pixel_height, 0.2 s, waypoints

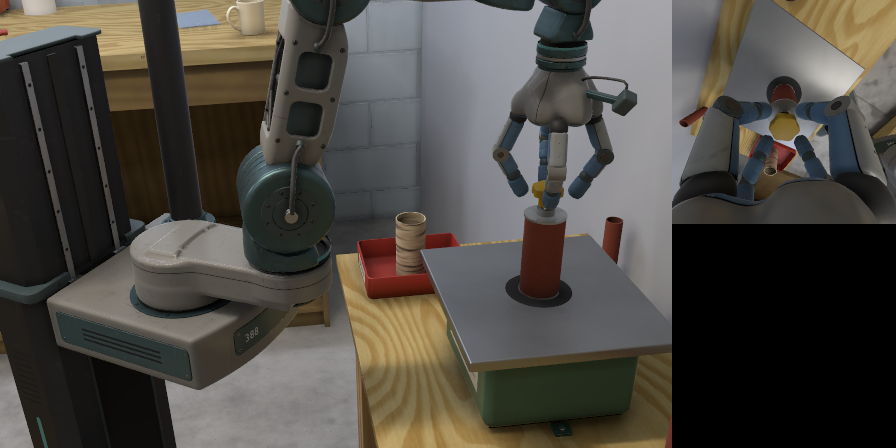R 266 400 907, 0 100 0, -99 0 17, 50, tips 0 -35 158, 34 0 157, 0 34 158, -34 0 158. Base. Camera 712, -2 44 90, 100 4 0

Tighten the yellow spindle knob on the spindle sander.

R548184312500500500490t500505500i495500500m500495500r505500500 B500500500
